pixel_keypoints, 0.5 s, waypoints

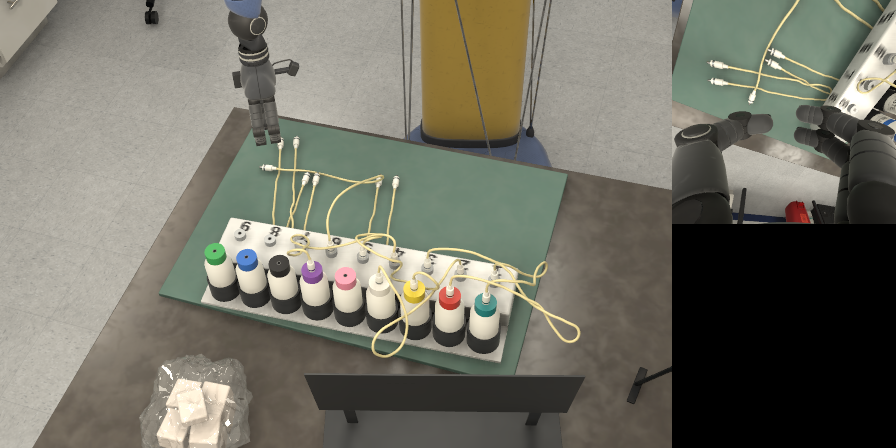R -144 -192 1964, 10 77 64, 12 62 -77, 26, tips 0 -25 159, 15 23 160, -15 24 161. Base. Camera 1548, -8 -64 -77

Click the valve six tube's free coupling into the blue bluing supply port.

R409301523417351529418375530i500500500m500500500 B500500500
